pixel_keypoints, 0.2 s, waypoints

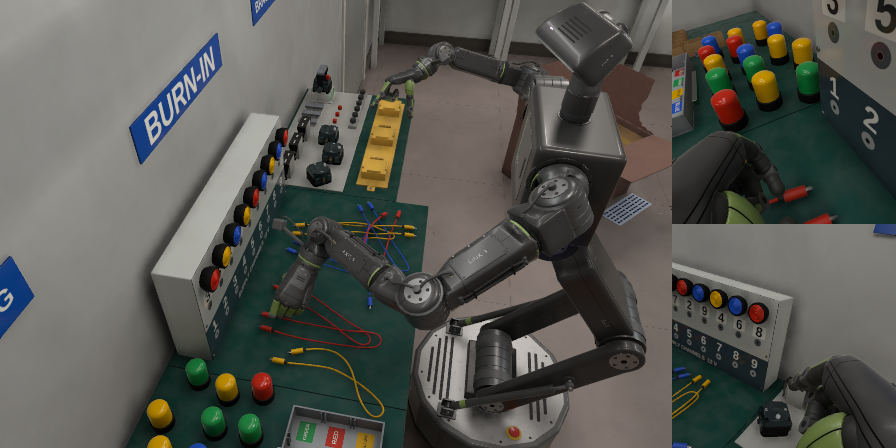R 167 -341 1564, -26 95 18, -95 -22 -22, 72, tips 15 -12 123, 16 105 124, 6 44 75, -10 40 66, -21 39 60. L -144 197 1242, -41 60 68, 26 -64 72, 10, tips 18 -29 107, 18 -64 108, 6 -44 75, -10 -40 67, -22 -39 60. Base. Camera 1030, 1 -74 -67

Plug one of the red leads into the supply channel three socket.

R566268500567333499541323501t500500500i500500500m500500500r500500500l500500500 L457591512441622512436640508t500500500i500500500m500500500r500500500l500500500
